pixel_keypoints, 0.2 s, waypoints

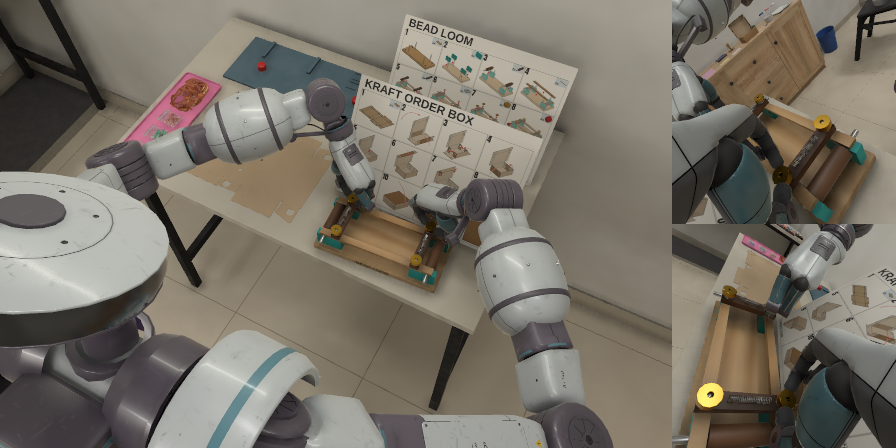R 216 10 1377, 6 53 85, -62 -65 45, 9, tips 24 38 133, 26 82 135, 9 54 82. L 42 -57 1428, 4 53 85, -63 -65 43, 9, tips 24 -38 132, 26 -82 135, 9 -54 82. Base. Camera 2068, -5 -53 -85

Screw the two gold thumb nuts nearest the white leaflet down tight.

R597459501599505505589503497t500500500i500499500m500500500 L515415500510461497522463504t500501500i500499500m500500500 B499500500
